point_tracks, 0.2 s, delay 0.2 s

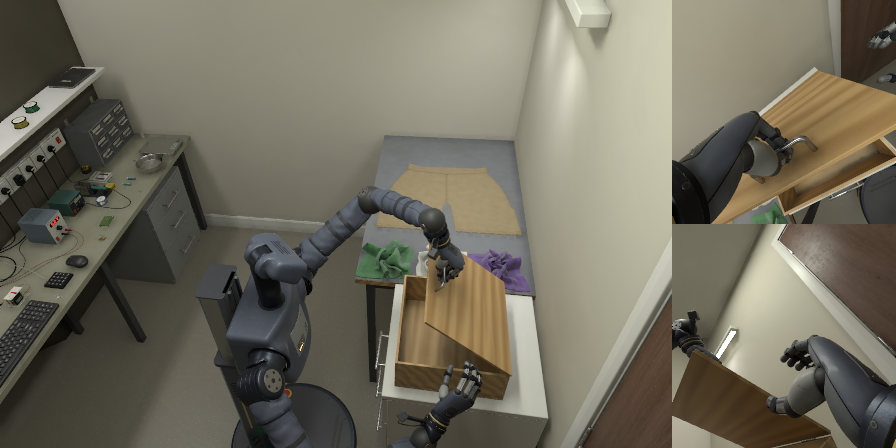R 344 403 1390, 32 -78 53, 48 -35 -80, 57, tips 15 11 124, 21 83 125, 4 83 125, -12 84 122, -28 86 109. L 323 166 1520, -22 69 69, -96 -30 -1, 0, tips 14 -45 123, 20 -51 125, 5 -49 124, -12 -47 122, -29 -54 110. Base. Camera 1517, -7 -74 -67
0: (449.5, 409.1, 1.326)
1: (448.9, 368.5, 1.421)
2: (467.8, 365.3, 1.359)
3: (0.015, 0.011, 0.124)
4: (0.021, 0.083, 0.125)
5: (0.004, 0.083, 0.125)
6: (-0.012, 0.084, 0.122)
7: (-0.028, 0.086, 0.109)
10: (456.2, 251.7, 1.437)
11: (437.7, 276.3, 1.519)
12: (444.0, 278.2, 1.520)
13: (0.014, -0.045, 0.123)
14: (0.020, -0.051, 0.125)
15: (0.005, -0.049, 0.124)
16: (-0.012, -0.047, 0.122)
17: (-0.029, -0.054, 0.110)
base: (0.000, 0.000, 0.000)

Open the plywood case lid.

0: (449.2, 400.8, 1.340)
1: (449.7, 360.8, 1.431)
2: (466.3, 358.0, 1.376)
3: (0.015, 0.016, 0.124)
4: (0.021, 0.079, 0.125)
5: (0.004, 0.080, 0.125)
6: (-0.012, 0.079, 0.122)
7: (-0.028, 0.081, 0.109)
10: (456.5, 251.7, 1.436)
11: (438.0, 276.2, 1.519)
12: (444.3, 278.1, 1.519)
13: (0.021, -0.077, 0.103)
14: (0.019, -0.032, 0.115)
15: (0.005, -0.042, 0.119)
16: (-0.012, -0.048, 0.122)
17: (-0.027, -0.049, 0.108)
base: (0.000, 0.000, 0.001)
